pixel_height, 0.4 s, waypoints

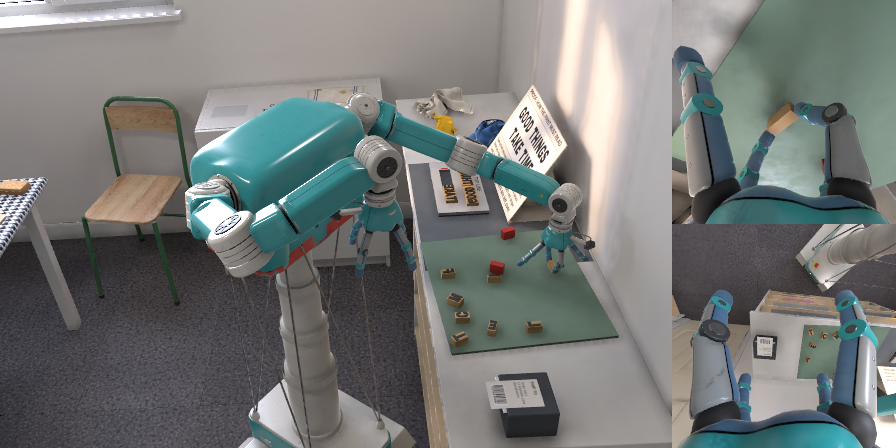R 27 850 1085, 0 100 1, 63 0 78, 126, tips 0 -73 123, 72 0 123, 0 72 123, -72 0 123. L 506 1249 1497, -5 100 0, 8 0 -100, 35, tips 0 24 123, 93 0 111, 0 -25 123, -93 0 111. Base. Camera 1288, -4 58 81, 100 8 0

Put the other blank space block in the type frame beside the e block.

R381251438 L553255064500500500484t500496499i500500500m500505498r501500500 B500500500
